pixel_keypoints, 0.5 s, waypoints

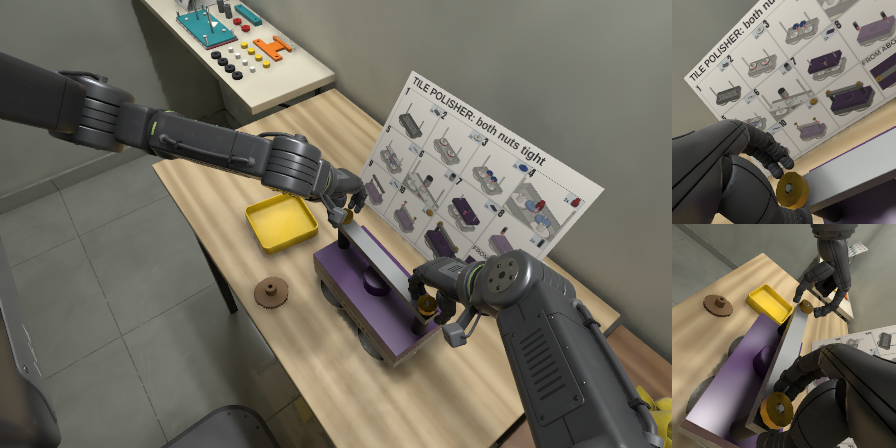R 140 122 611, -3 65 76, -46 -68 56, 37, tips 12 15 104, 20 64 106, 6 64 105, -8 33 54, -18 33 49. L 17 -17 718, 1 62 79, -67 59 -45, 37, tips 13 -15 104, 20 -64 105, 5 -64 105, -9 -35 54, -18 -33 48. Base. Camera 724, 0 -62 -79

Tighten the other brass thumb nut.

R609548498604639501576595499t500500500i500500500m500500500r500500501l500500501 L509410500499497502517471499t500500500i500500500m500500500r500501501l501500501 B500500500
